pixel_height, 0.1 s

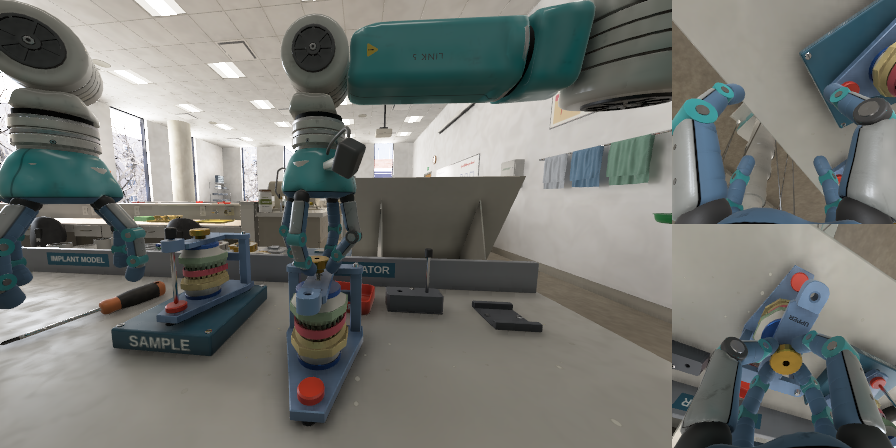R -21 72 261, -1 100 1, -91 -1 42, 24, tips 0 -16 123, 19 0 122, 0 20 123, -18 0 122. L -281 79 237, 1 100 0, -10 0 99, 96, tips 0 55 123, 54 0 123, 0 -54 123, -55 0 123. Base. Camera 208, 0 11 99, 100 0 0

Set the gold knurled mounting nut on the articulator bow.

R319260135499500500485t500512494i485500493m500483492r516500492 L077272129500500500501t500500500i500500500m500500500r500500500 B500500500
